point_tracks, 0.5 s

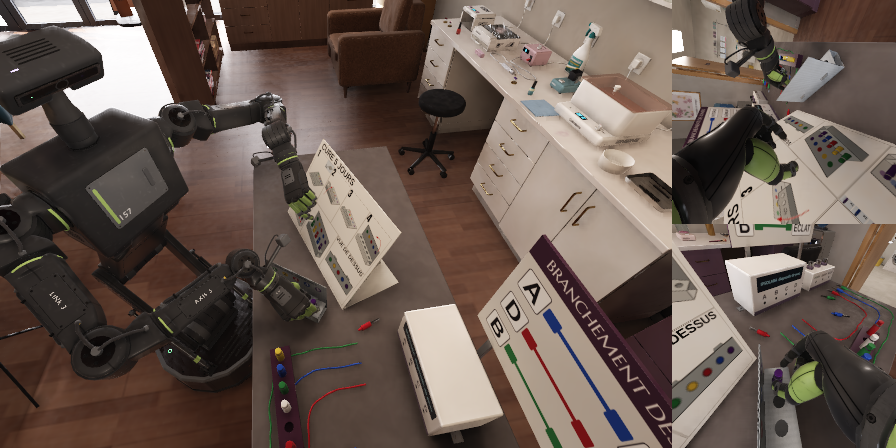R -64 207 836, 39 34 86, 61 61 -51, 13, tips 15 27 124, 15 67 126, 6 44 71, -10 41 63, -21 39 56. L -71 -43 906, 57 57 60, 9 -76 64, 24, tips 15 -20 124, 15 -74 126, 7 -43 74, -10 -40 66, -21 -39 59. Base. Camera 842, 0 -65 -76
0: (287.1, 295.0, 0.733)
1: (307.2, 296.8, 0.844)
2: (314.2, 306.0, 0.827)
3: (0.015, 0.027, 0.124)
4: (0.015, 0.067, 0.126)
5: (0.006, 0.044, 0.071)
6: (-0.010, 0.041, 0.063)
7: (-0.021, 0.039, 0.056)
10: (282.5, 181.0, 0.834)
11: (311.3, 202.5, 0.920)
12: (309.2, 213.8, 0.892)
13: (0.015, -0.020, 0.124)
14: (0.015, -0.074, 0.126)
15: (0.007, -0.043, 0.074)
16: (-0.010, -0.040, 0.066)
17: (-0.021, -0.039, 0.059)
base: (0.000, 0.000, 0.000)

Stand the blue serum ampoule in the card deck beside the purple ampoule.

0: (271.0, 316.5, 0.669)
1: (292.4, 313.3, 0.784)
2: (302.0, 323.6, 0.767)
3: (0.015, 0.024, 0.124)
4: (0.015, 0.069, 0.126)
5: (0.007, 0.044, 0.073)
6: (-0.010, 0.040, 0.066)
7: (-0.021, 0.039, 0.060)
10: (282.4, 181.1, 0.834)
11: (311.3, 202.5, 0.920)
12: (309.2, 213.8, 0.892)
14: (0.015, -0.074, 0.125)
15: (0.006, -0.043, 0.074)
